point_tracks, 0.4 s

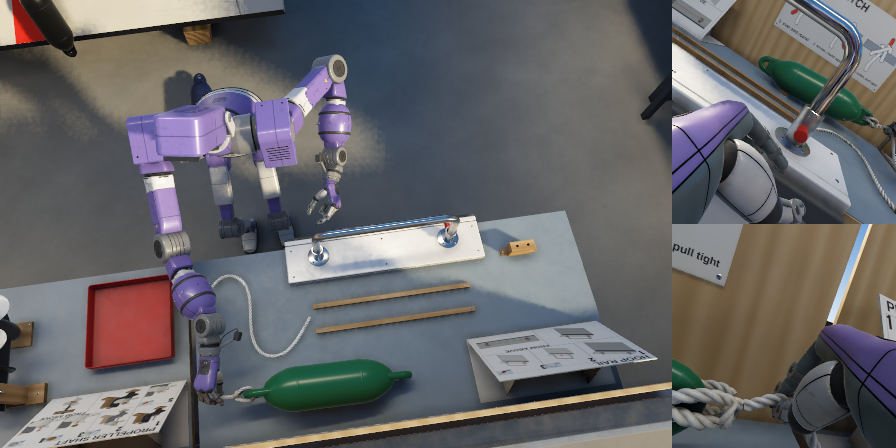R -338 514 1515, 20 85 48, -25 52 -82, 0, tips 15 44 123, 22 50 126, 4 43 123, -13 47 122. L -74 -25 1780, -67 73 13, -65 -66 37, 20, tips 15 -23 124, 15 -72 126, 6 -44 74, -10 -41 66. Base. Camera 1689, -3 -37 -93
0: (205.3, 370.0, 1.457)
1: (220.1, 396.9, 1.523)
2: (217.1, 402.4, 1.507)
3: (0.015, 0.044, 0.123)
4: (0.022, 0.050, 0.126)
5: (0.004, 0.043, 0.123)
6: (-0.013, 0.047, 0.122)
10: (336.8, 189.7, 1.764)
11: (309.6, 211.8, 1.787)
12: (317.0, 219.6, 1.773)
13: (0.015, -0.023, 0.124)
14: (0.015, -0.072, 0.126)
15: (0.006, -0.044, 0.074)
16: (-0.010, -0.041, 0.066)
base: (0.000, 0.000, 0.000)

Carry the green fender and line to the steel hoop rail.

0: (209.6, 360.9, 1.390)
1: (221.0, 390.5, 1.455)
2: (218.7, 396.0, 1.438)
3: (0.022, 0.084, 0.098)
4: (0.018, 0.022, 0.110)
5: (0.006, 0.034, 0.118)
10: (336.8, 189.7, 1.764)
11: (309.5, 211.7, 1.788)
12: (317.0, 219.5, 1.773)
13: (0.014, -0.022, 0.125)
14: (0.015, -0.073, 0.126)
16: (-0.010, -0.041, 0.065)
